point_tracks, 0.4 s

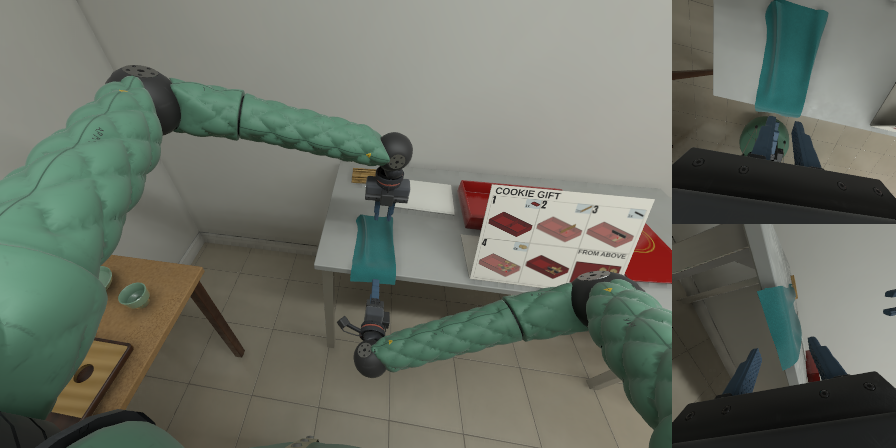R 119 207 860, 15 -63 77, 2 -77 -63, 65. L 135 -24 800, 0 69 72, 99 10 -10, 24. Base. Head 9 46. Camera 1566, 0 -69 -72
0: (371.7, 325.4, 0.768)
1: (372.0, 298.4, 0.887)
2: (374.9, 281.3, 0.833)
10: (387.4, 181.3, 0.713)
11: (389.6, 215.4, 0.798)
12: (374.2, 213.9, 0.802)
base: (0.000, 0.000, 0.000)
head: (0.149, 0.798)

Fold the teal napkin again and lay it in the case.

0: (371.2, 311.4, 0.798)
1: (371.6, 287.1, 0.917)
2: (374.4, 269.9, 0.863)
10: (387.5, 181.3, 0.713)
11: (389.7, 215.4, 0.798)
12: (374.3, 214.0, 0.802)
head: (0.148, 0.798)
